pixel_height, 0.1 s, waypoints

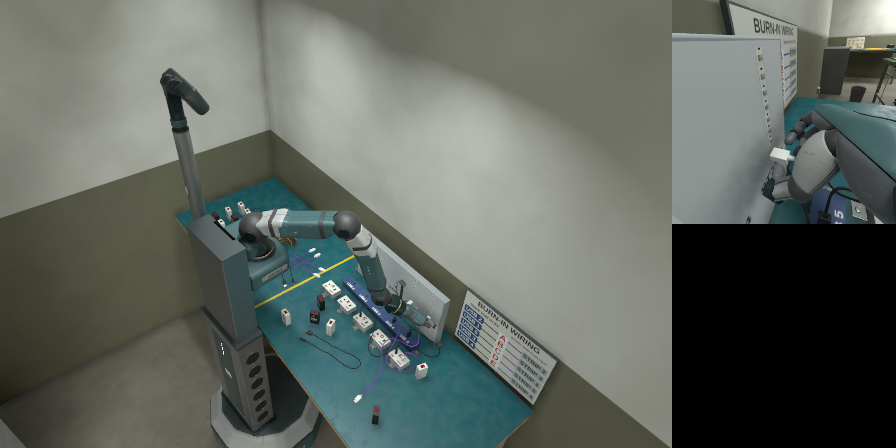R 382 1502 1190, 57 72 39, 60 -5 -80, 20, tips 17 22 107, 17 71 108, 6 43 72. Base. Camera 1617, 1 65 76, 100 -1 0

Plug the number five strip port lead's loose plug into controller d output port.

R426318118501501500499t500501500i500500500m500501501 B500500501
